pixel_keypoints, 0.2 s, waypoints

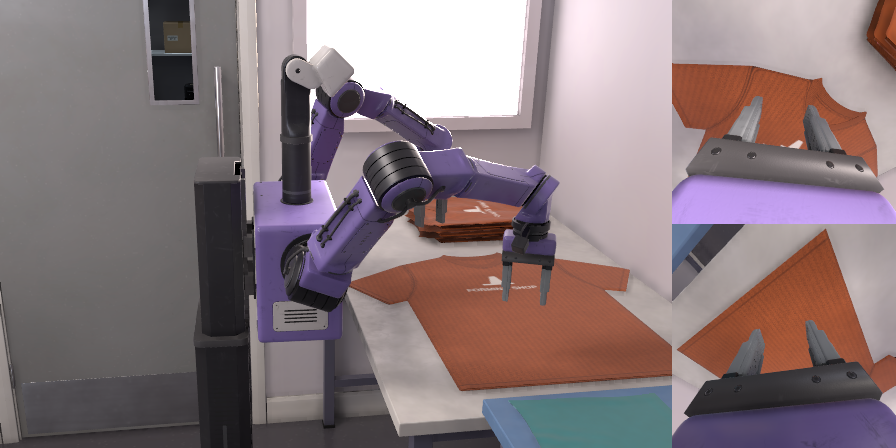R 362 136 1460, -1 95 32, -97 -9 24, 59. L 248 -11 2006, -1 95 32, 85 -16 50, 59. Base. Camera 744, 1 -95 -31

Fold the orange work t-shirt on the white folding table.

R688553491702641497664639486 L594444503604507499580511507 B500500500
